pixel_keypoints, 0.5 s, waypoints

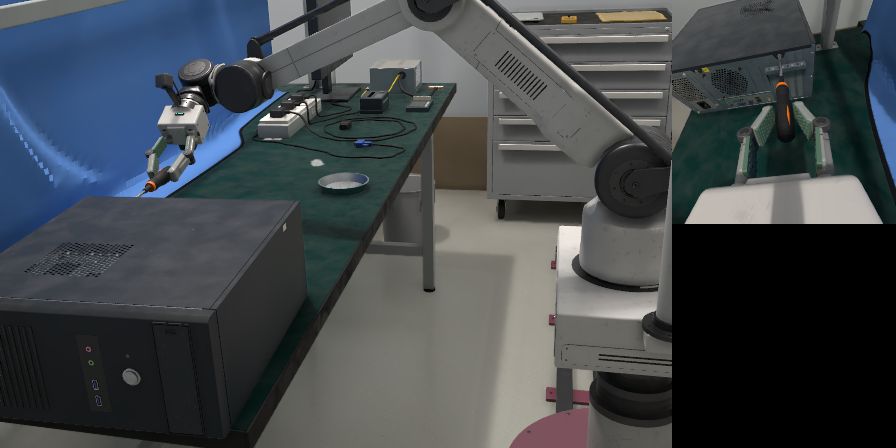R -307 -90 1401, -16 75 -64, -97 -2 22, 27. Camera 563, -6 -93 -37

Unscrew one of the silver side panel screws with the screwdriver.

R345355499331423501321424497
